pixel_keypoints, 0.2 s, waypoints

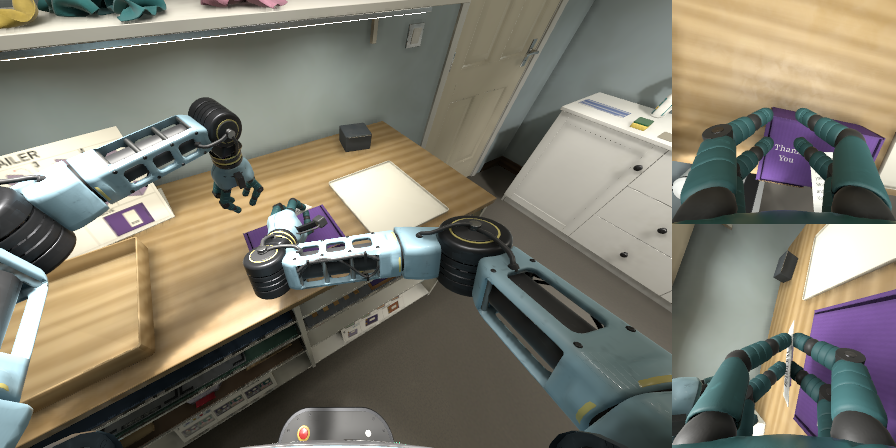R -96 -32 580, 5 -48 87, 43 80 42, 0, tips 18 1 129, 19 15 129, -19 8 130, -19 -4 130. L -242 -61 618, -11 55 83, 77 -48 43, 22, tips 19 19 131, 19 -19 131, -19 -20 131, -19 19 131. Base. Head 0 49. Camera 609, 0 -66 -75

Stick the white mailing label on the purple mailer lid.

R448518502457473502461484502t500501500i500497499m500488494r500512494 L394411501415457503397470498t500500500i500499500m500500500r500500500 B488546443 E500499
